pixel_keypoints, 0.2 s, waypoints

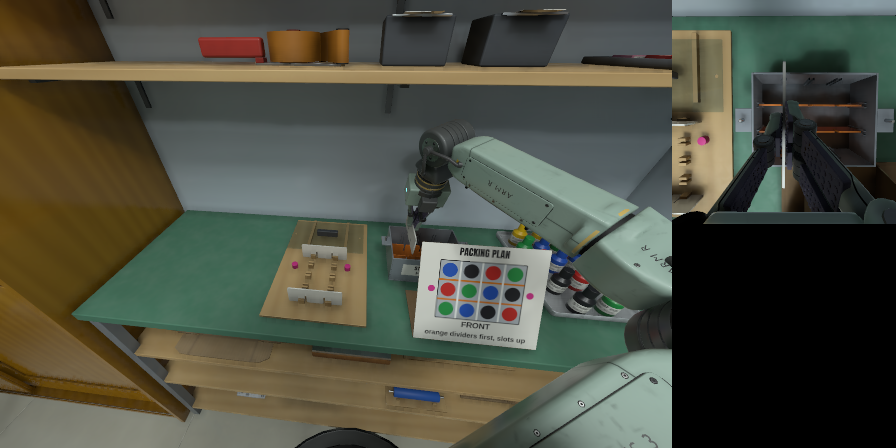R 205 -8 623, 4 55 83, 99 7 -9, 2. Base. Camera 526, 0 -80 -60

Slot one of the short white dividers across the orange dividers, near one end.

R587455511571498509577498510 B500500500
